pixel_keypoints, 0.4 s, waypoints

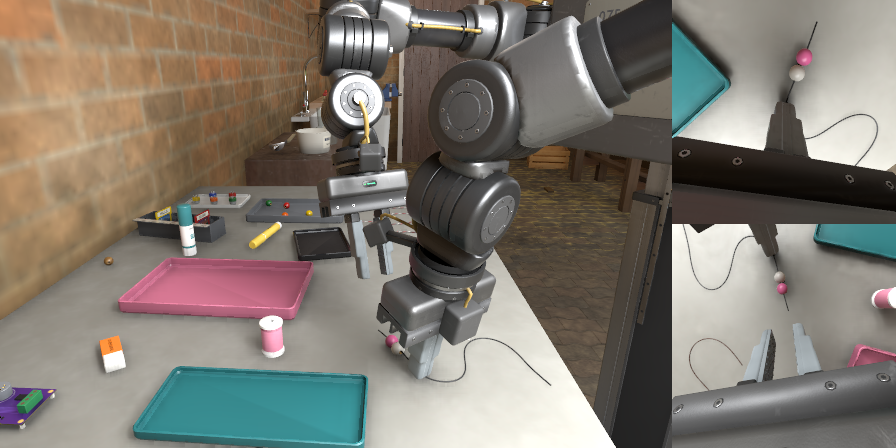R 50 56 600, 14 99 1, -94 14 -31, 22. L 94 155 513, -8 84 53, 85 -22 47, 0. Base. Camera 331, -2 -95 -33

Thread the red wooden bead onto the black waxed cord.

R495395703515506694488510706 L594568531587701504574711504
